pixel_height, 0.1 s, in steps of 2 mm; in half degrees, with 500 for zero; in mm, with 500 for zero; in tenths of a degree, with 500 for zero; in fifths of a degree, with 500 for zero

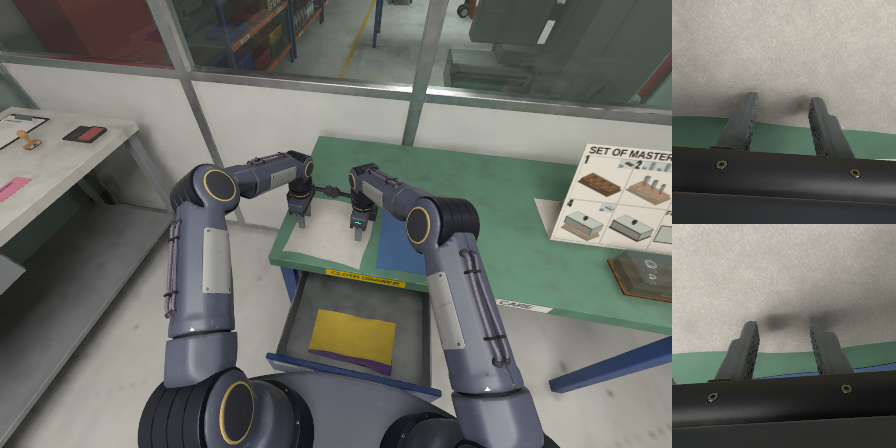R 77 711 561, 0 100 -1, 27 1 96, 44. L -104 711 615, 0 100 0, -28 0 -96, 44. Base. Head 10 50. Camera 1586, 0 77 64, 100 0 0

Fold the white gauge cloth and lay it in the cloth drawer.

R359230438500500500500 L304218438500500500500 B500500500
